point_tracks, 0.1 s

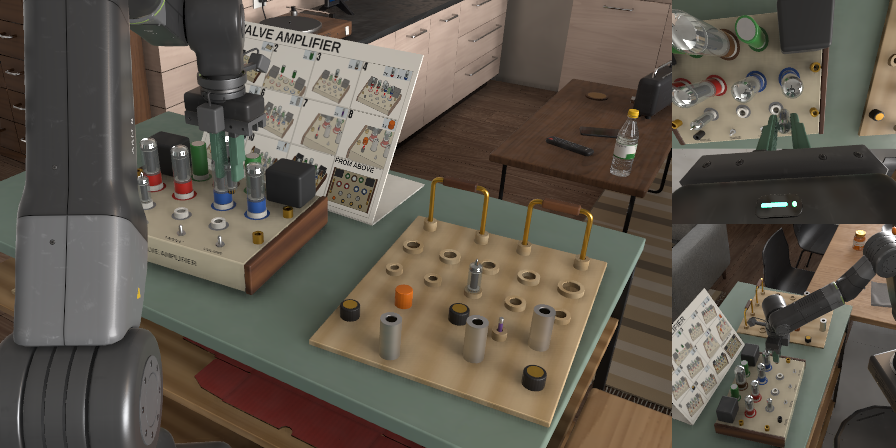R -161 -81 1071, 0 87 49, 89 22 -39, 18. Base. Camera 610, 1 -87 -49
0: (222.4, 93.1, 1.013)
1: (218.2, 167.1, 1.079)
2: (239.0, 171.9, 1.064)
base: (0.000, 0.000, 0.000)

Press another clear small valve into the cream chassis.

0: (191.1, 89.4, 1.024)
1: (193.1, 163.9, 1.087)
2: (203.8, 166.4, 1.079)
